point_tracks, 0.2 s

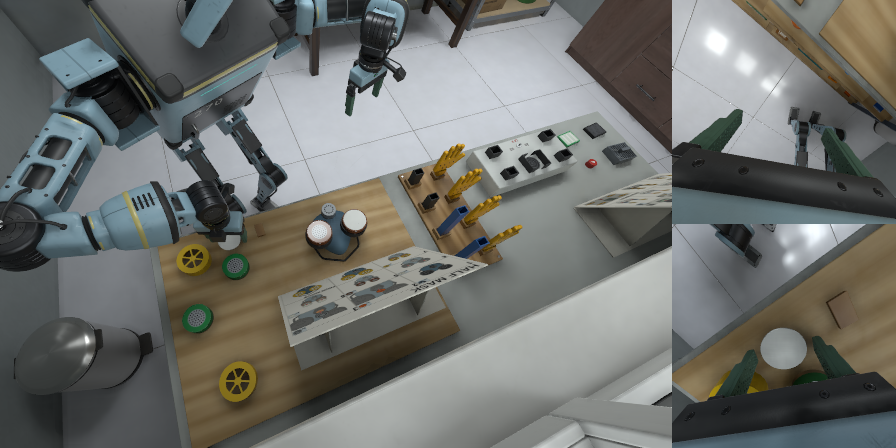R -303 39 854, -9 42 90, 100 1 9, 77. L 79 -365 903, -9 43 90, -69 62 -37, 110. Base. Camera 839, 8 -43 -90
0: (216.3, 218.1, 0.745)
1: (209.9, 236.7, 0.849)
2: (245.3, 237.0, 0.858)
10: (369.4, 64.1, 0.795)
11: (346.8, 110.9, 0.879)
12: (375.7, 90.5, 0.927)
base: (0.000, 0.000, 0.000)

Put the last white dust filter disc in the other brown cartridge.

0: (216.1, 218.3, 0.748)
1: (210.0, 236.9, 0.852)
2: (245.2, 237.1, 0.860)
10: (369.5, 64.2, 0.795)
11: (346.9, 111.0, 0.879)
12: (375.8, 90.5, 0.927)
